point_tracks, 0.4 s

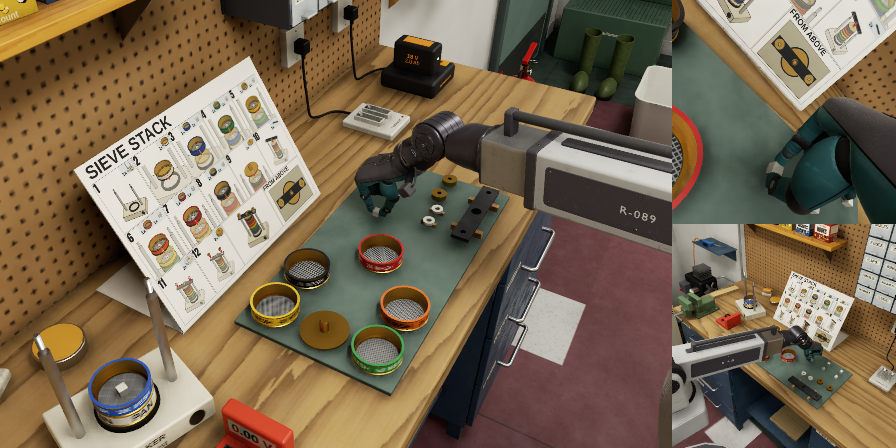R 77 -30 1224, 8 68 73, -86 -32 39, 0, tips 15 35 122, 16 59 122, 7 32 77, -8 29 69, -17 30 60. Base. Camera 794, 0 -77 -64
0: (373.6, 159.1, 1.137)
1: (380.3, 208.7, 1.220)
2: (370.9, 205.4, 1.228)
3: (0.015, 0.035, 0.122)
4: (0.016, 0.059, 0.122)
5: (0.007, 0.032, 0.077)
6: (-0.008, 0.029, 0.069)
7: (-0.017, 0.030, 0.060)
base: (0.000, 0.000, 0.000)

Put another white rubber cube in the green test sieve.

0: (363.0, 155.2, 1.076)
1: (371.5, 208.7, 1.157)
2: (362.5, 204.4, 1.167)
3: (0.016, 0.044, 0.119)
4: (0.017, 0.052, 0.120)
5: (0.007, 0.033, 0.076)
6: (-0.008, 0.029, 0.067)
7: (-0.017, 0.031, 0.062)
